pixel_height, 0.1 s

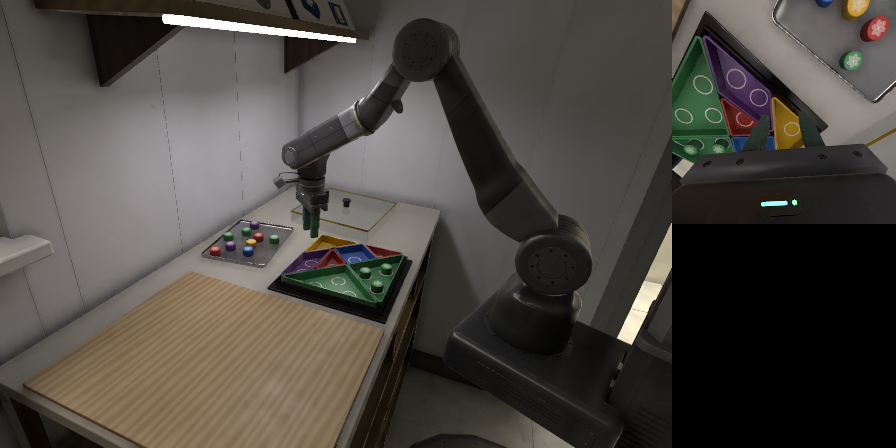R -44 457 940, 1 100 -1, -44 1 90, 42. Base. Camera 548, 2 42 91, 100 -6 0

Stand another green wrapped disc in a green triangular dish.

R293222091500500501500 B500500500
